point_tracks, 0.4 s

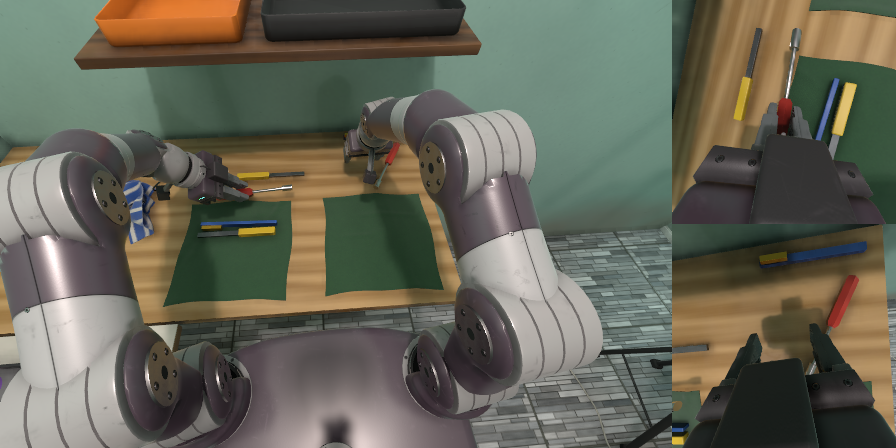R 67 -177 758, -7 7 100, 99 -11 8, 70. L -224 -77 689, 46 19 87, 15 95 -28, 21. Base. Head -6 56. Camera 1351, 0 -56 -83
0: (369.9, 137.9, 0.638)
1: (343.9, 156.1, 0.754)
2: (378.1, 152.8, 0.761)
10: (194.7, 173.3, 0.585)
11: (240.0, 198.3, 0.683)
12: (239.0, 182.5, 0.695)
base: (0.000, 0.000, 0.000)
head: (-0.099, 0.980)

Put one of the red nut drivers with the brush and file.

0: (369.9, 137.9, 0.639)
1: (343.9, 156.1, 0.754)
2: (378.2, 152.8, 0.761)
10: (169.5, 191.9, 0.556)
11: (220.7, 215.8, 0.652)
12: (221.4, 202.9, 0.662)
head: (-0.097, 0.979)
